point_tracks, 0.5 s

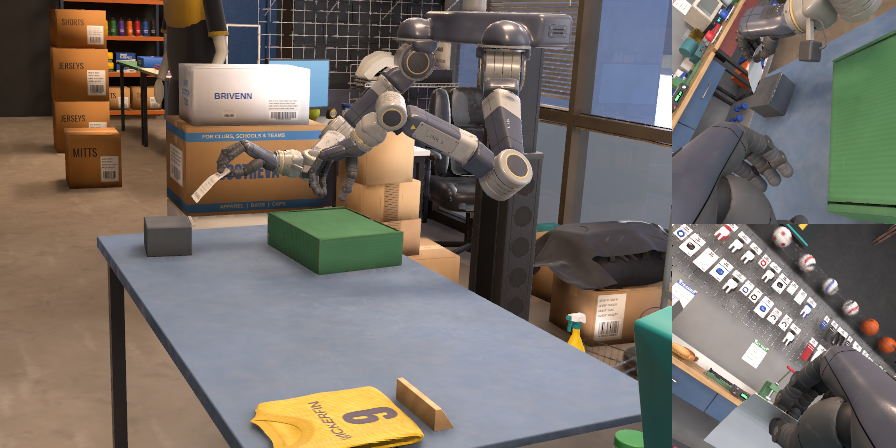R -278 -131 2139, -84 52 -16, -43 -82 -38, 0, tips 15 41 123, 21 52 124, 4 52 122, -12 51 120, -28 53 109. L -7 -72 1967, -18 97 18, 85 24 -47, 36, tips 15 -21 125, 21 -73 126, 4 -72 125, -13 -73 122, -27 -75 109. Base. Camera 1385, 3 -97 -23
0: (263.8, 145.5, 2.158)
1: (224.3, 173.5, 2.143)
2: (220.4, 166.7, 2.135)
3: (0.015, 0.041, 0.123)
4: (0.021, 0.052, 0.124)
5: (0.004, 0.052, 0.122)
6: (-0.012, 0.051, 0.120)
7: (-0.028, 0.053, 0.109)
10: (341.3, 139.3, 1.946)
11: (342.4, 194.2, 1.954)
12: (321.4, 188.6, 1.981)
13: (0.015, -0.021, 0.125)
14: (0.021, -0.073, 0.126)
15: (0.004, -0.072, 0.125)
16: (-0.013, -0.073, 0.122)
17: (-0.027, -0.075, 0.109)
base: (0.000, 0.000, 0.000)

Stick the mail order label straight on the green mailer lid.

0: (290.3, 145.7, 2.154)
1: (251.6, 174.4, 2.136)
2: (247.7, 167.6, 2.128)
3: (0.014, 0.049, 0.120)
4: (0.020, 0.045, 0.121)
5: (0.004, 0.048, 0.120)
10: (335.5, 141.7, 1.962)
11: (337.7, 196.1, 1.972)
12: (317.8, 190.8, 2.001)
17: (-0.028, -0.075, 0.109)
